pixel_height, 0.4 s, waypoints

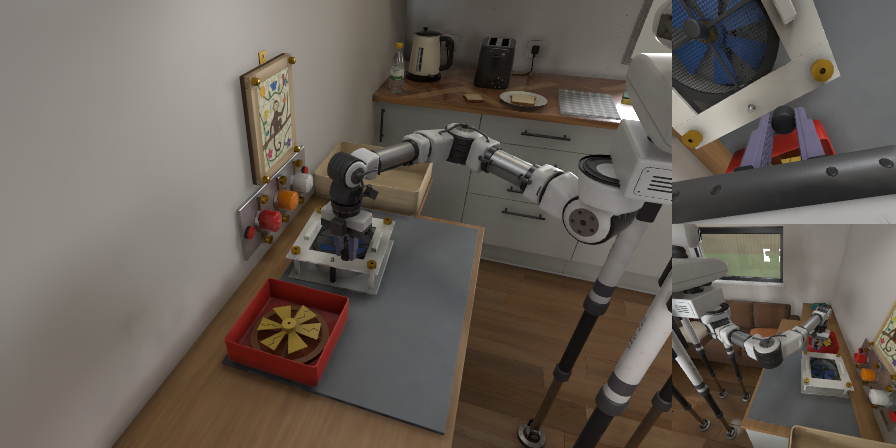R 22 663 840, 0 100 0, 84 0 -54, 25. Base. Camera 798, 0 57 82, 100 0 0

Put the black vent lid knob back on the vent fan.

R332246130500465501475 B500500500
